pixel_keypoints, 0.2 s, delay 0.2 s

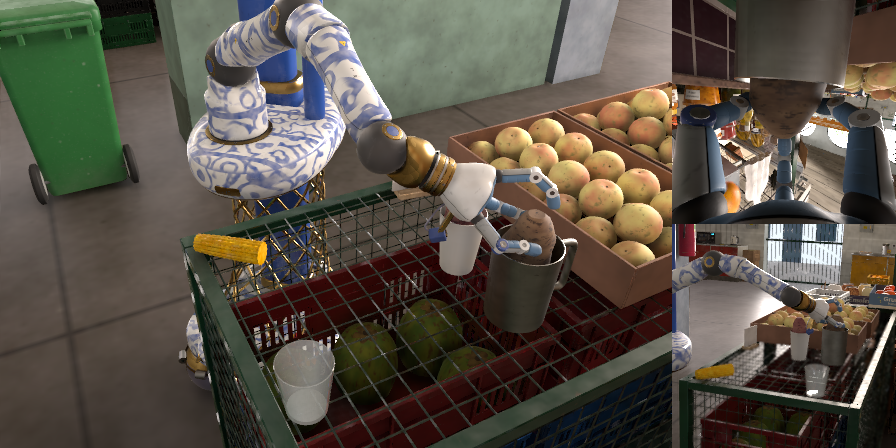R 292 -1 842, 90 43 7, 35 -82 46, 65, tips 0 -42 146, 32 27 146, -31 19 141. Camera 673, -1 -81 -58

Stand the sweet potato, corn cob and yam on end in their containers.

R626447502694529506703471498t500518495i483479493m500499500
